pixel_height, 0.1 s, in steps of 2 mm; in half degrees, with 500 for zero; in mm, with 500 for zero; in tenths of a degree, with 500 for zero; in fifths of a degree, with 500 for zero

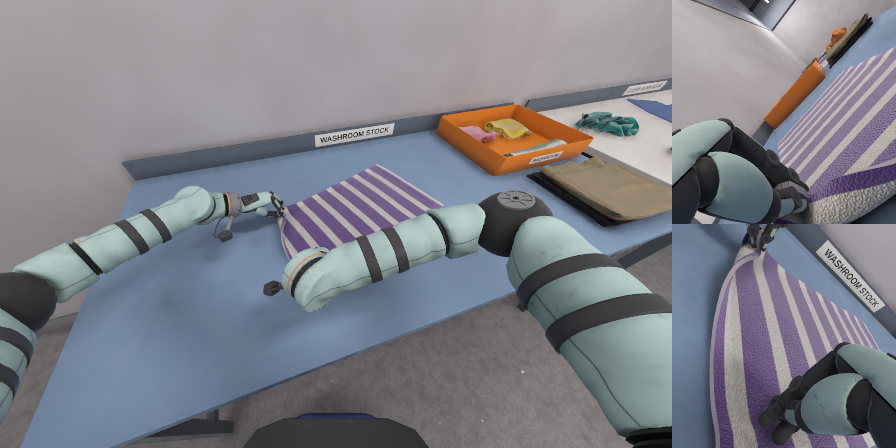R -36 474 269, 1 100 5, 10 -5 99, 0, tips 11 51 100, 18 38 104, 4 33 101. L -156 449 446, 43 86 27, -74 51 -45, 0, tips 14 -35 105, 19 -42 105, 3 -40 106. Base. Head 0 36. Camera 1291, 0 74 67, 100 0 0

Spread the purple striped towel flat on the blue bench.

R320271413502500500500t508526482i495477485m501493495 L279212421t505462475i495527483m501513491 B500500500 E500499
